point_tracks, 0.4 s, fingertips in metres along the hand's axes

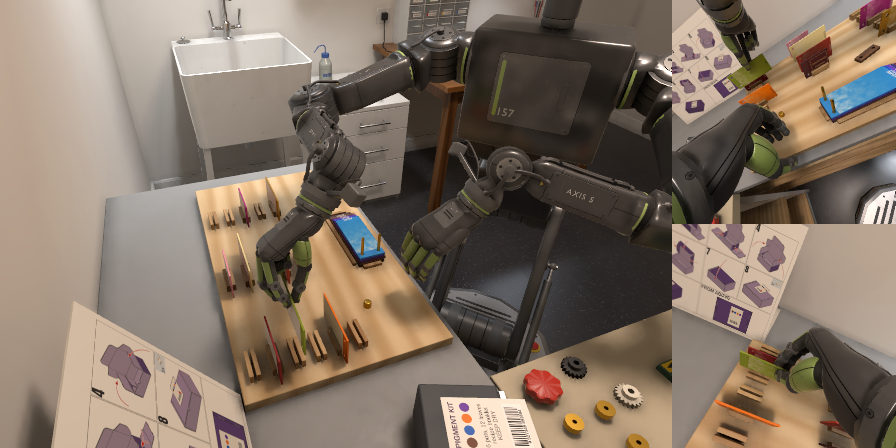R -72 113 685, 8 94 32, -94 18 -29, 0, tips 15 40 124, 23 53 125, 6 53 125, -10 41 57, -21 41 52. L 160 67 809, -6 72 69, 91 -24 33, 35, tips 15 -22 125, 21 -71 125, 4 -72 126, -12 -73 122, -27 -75 109. Base. Camera 618, 0 -81 -59
0: (279.2, 222.8, 0.647)
1: (294.8, 294.1, 0.688)
2: (282.4, 297.0, 0.682)
3 thumb: (0.015, 0.040, 0.124)
4 index: (0.023, 0.053, 0.125)
5 middle: (0.006, 0.053, 0.125)
6 ring: (-0.010, 0.041, 0.057)
7 little: (-0.021, 0.041, 0.052)
10: (436.4, 210.9, 0.726)
11: (434.7, 255.3, 0.817)
12: (409.4, 263.2, 0.800)
13 thumb: (0.015, -0.022, 0.125)
14 index: (0.021, -0.071, 0.125)
15 middle: (0.004, -0.072, 0.126)
16 ring: (-0.012, -0.073, 0.122)
17 little: (-0.027, -0.075, 0.109)
base: (0.000, 0.000, 0.000)

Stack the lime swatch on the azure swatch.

0: (272.5, 195.8, 0.669)
1: (308.9, 257.1, 0.717)
2: (297.7, 262.4, 0.716)
3 thumb: (0.016, 0.052, 0.120)
4 index: (0.022, 0.046, 0.123)
5 middle: (0.006, 0.047, 0.122)
6 ring: (-0.010, 0.042, 0.057)
7 little: (-0.021, 0.041, 0.051)
10: (436.4, 211.0, 0.726)
11: (434.8, 255.3, 0.818)
12: (409.3, 263.3, 0.800)
13 thumb: (0.015, -0.021, 0.125)
14 index: (0.021, -0.072, 0.126)
